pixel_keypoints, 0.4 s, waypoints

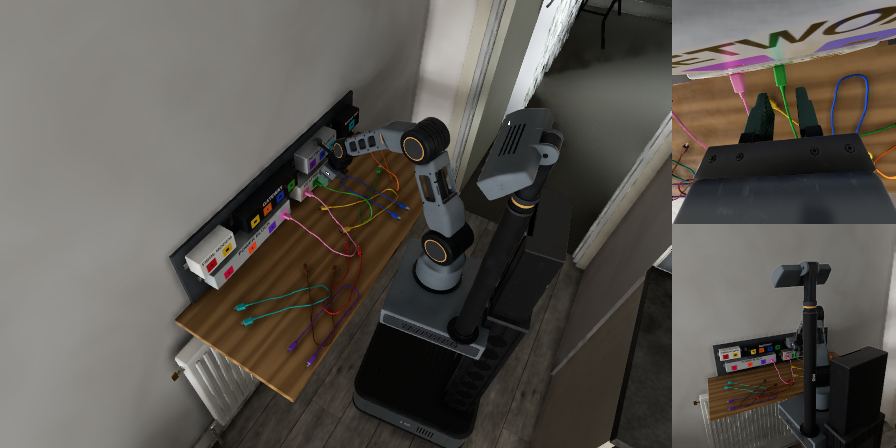R -33 -164 1566, -36 41 84, 54 -64 55, 30. Base. Camera 2099, 0 -65 -76

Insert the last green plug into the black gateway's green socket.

R514393500499424505508414502 B500500500
